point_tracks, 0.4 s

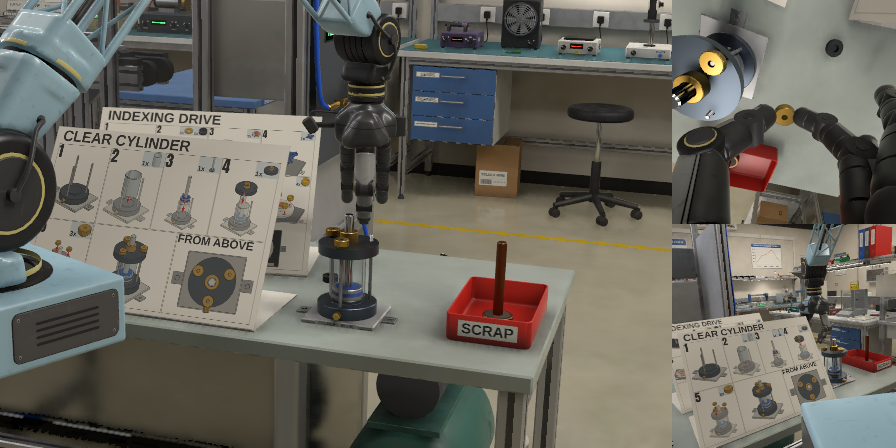R 47 -28 1853, -1 97 26, 3 -26 97, 16, tips 0 -20 175, 30 98 175, 0 19 178, -30 98 175. Camera 602, 2 -97 -26
0: (364.6, 134.3, 1.823)
1: (363.1, 208.5, 1.836)
2: (363.3, 203.1, 1.871)
3: (0.000, -0.020, 0.175)
4: (0.030, 0.098, 0.175)
5: (0.000, 0.019, 0.178)
6: (-0.030, 0.098, 0.175)

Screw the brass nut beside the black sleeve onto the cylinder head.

0: (371.8, 128.0, 1.764)
1: (372.0, 203.5, 1.785)
2: (367.8, 200.4, 1.805)
3: (0.000, -0.008, 0.171)
4: (0.030, 0.095, 0.176)
5: (0.000, 0.001, 0.170)
6: (-0.030, 0.097, 0.176)
